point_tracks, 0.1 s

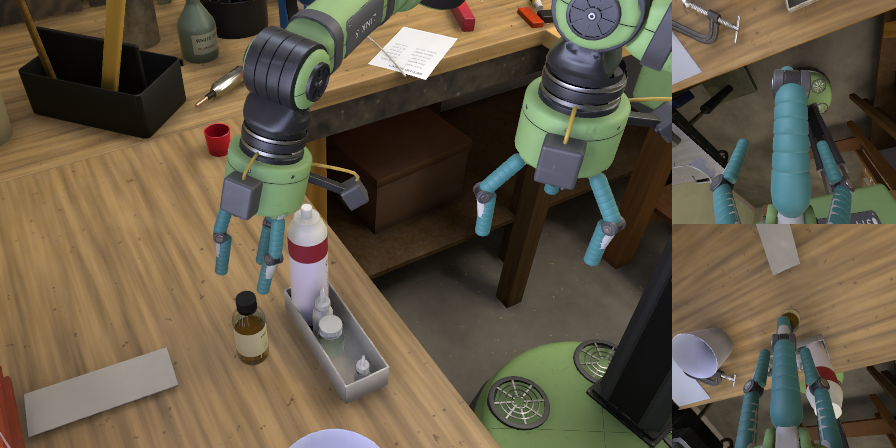R -94 47 724, -21 83 52, -59 -54 61, 46. L 197 3 634, 0 74 68, -61 -54 59, 102. Camera 677, 0 -74 -68
0: (266.5, 170.8, 0.661)
1: (264.9, 283.5, 0.704)
2: (234.0, 248.7, 0.744)
10: (569.7, 121.6, 0.553)
11: (492.4, 194.0, 0.670)
12: (592.6, 263.0, 0.598)

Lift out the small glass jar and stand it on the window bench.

0: (271.2, 197.0, 0.645)
1: (265.2, 308.9, 0.691)
2: (237.7, 269.3, 0.732)
10: (569.4, 122.7, 0.552)
11: (492.0, 194.9, 0.669)
12: (592.3, 264.1, 0.598)
